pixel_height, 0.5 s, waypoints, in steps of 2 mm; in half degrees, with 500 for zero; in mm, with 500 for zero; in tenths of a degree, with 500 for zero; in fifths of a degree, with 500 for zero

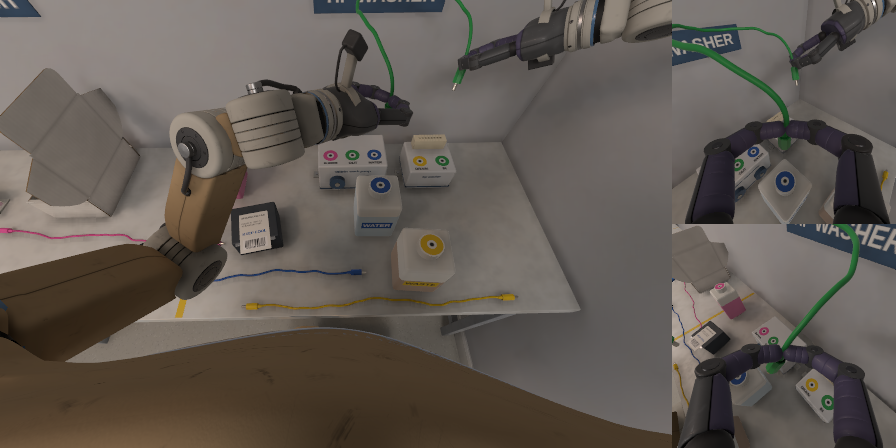R 228 262 491, -68 55 48, 64 13 76, 0, tips 0 -9 130, 0 7 131. L 89 256 375, 68 30 67, 71 -4 -71, 0, tips 0 9 130, 0 -6 131. Base. Head 6 60. Camera 1465, 0 87 49, 100 0 0

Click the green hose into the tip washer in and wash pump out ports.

R450084579500500500500t500509494i500486490 L387121582500500500500t500491495i500514491 B500500500 E500499
